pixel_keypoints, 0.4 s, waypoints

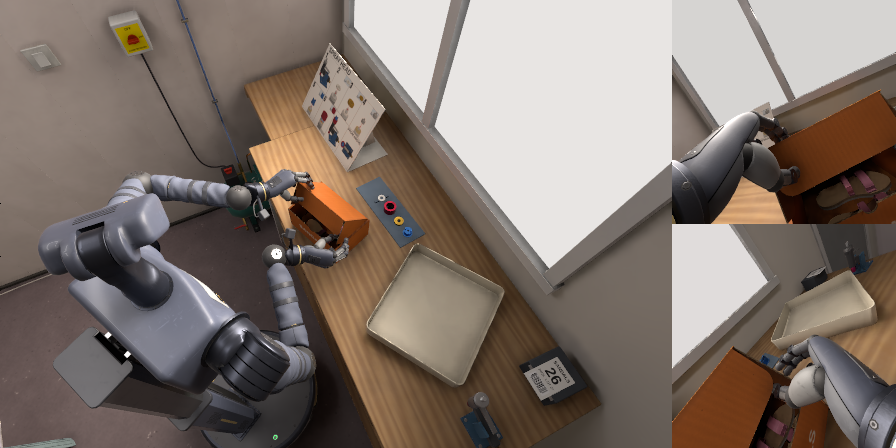R 13 51 1231, 56 -48 67, 79 55 -27, 19, tips 15 30 125, 24 64 126, 6 64 126, -10 40 65, -22 39 59. L -100 -106 1249, 60 22 77, -59 77 25, 39, tips 17 -18 124, 24 -71 125, 7 -72 125, -10 -41 64, -22 -39 58. Base. Camera 1223, -2 -50 -86

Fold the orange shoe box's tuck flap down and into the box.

R475560489491523492504536489t500494500i500506500m500505500r500500501l501500499 L441435502463464503475439500t499501501i499501499r500500500l500500500 B500500500
